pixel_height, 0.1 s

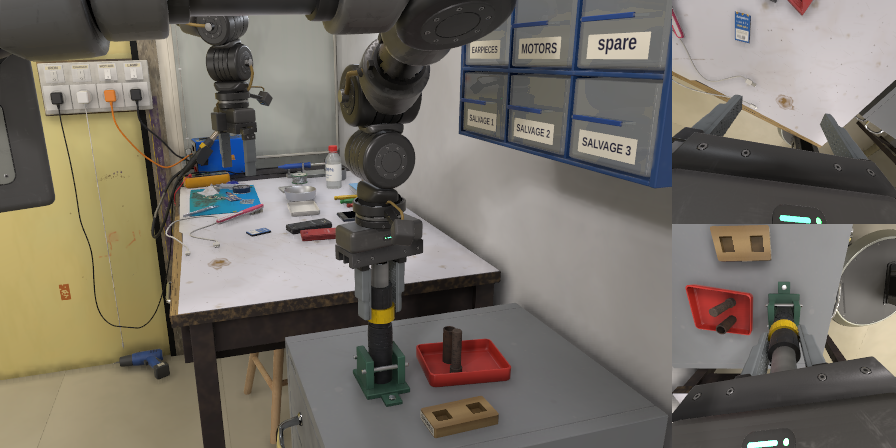R 51 337 712, 0 100 0, -88 0 -47, 38. L -213 222 1170, 0 100 0, 55 0 -83, 110. Base. Camera 460, -1 29 96, 100 3 0

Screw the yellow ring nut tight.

R379305122500558500490
